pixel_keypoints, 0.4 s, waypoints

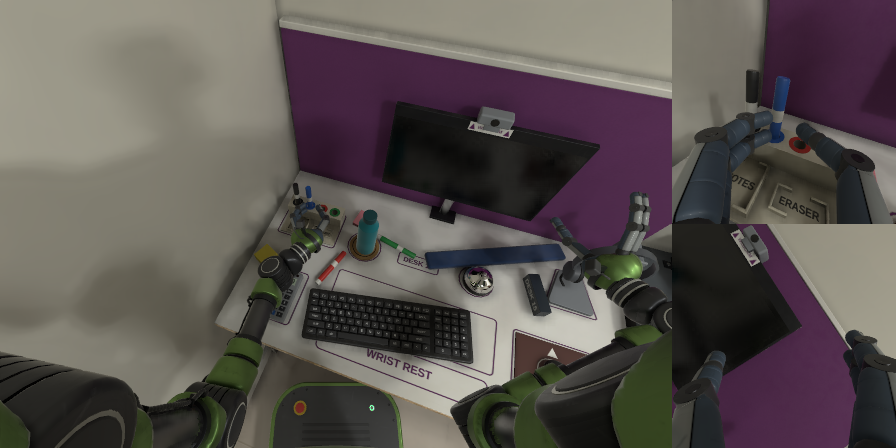R 524 -22 628, -4 -96 29, 40 -28 -87, 126, tips 0 -75 145, 12 74 147, -12 74 147. L -76 -45 934, 4 -78 62, 100 -1 -9, 26, tips 0 22 146, 12 -20 146, -12 -21 146. Base. Head 0 57. Camera 1599, 0 -54 -84

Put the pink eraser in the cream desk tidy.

R719527533662483548703425558t500500500i500500500m500500500 L476503460495477493483479501t500500500i500500500m500500500 B500500500 E500500
